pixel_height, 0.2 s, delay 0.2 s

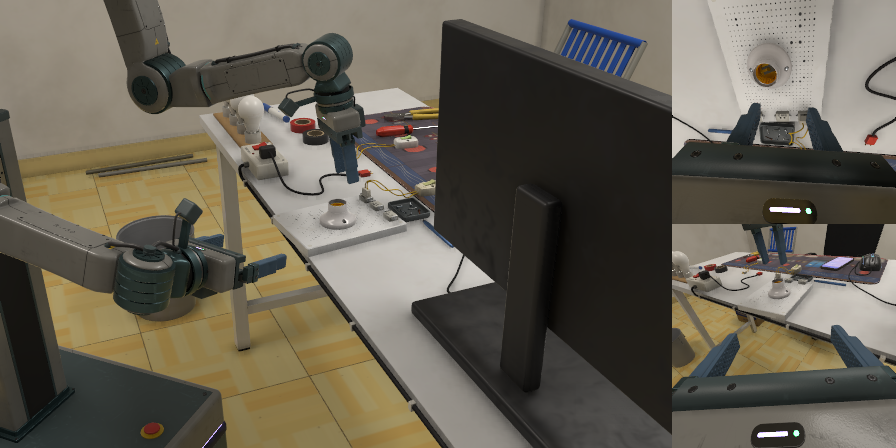R -145 550 1014, 53 25 81, 84 1 -55, 110. L 9 534 1285, 14 99 -2, -32 6 95, 54. Camera 634, -1 45 89, 100 2 0

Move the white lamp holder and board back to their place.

L338180093474426532500
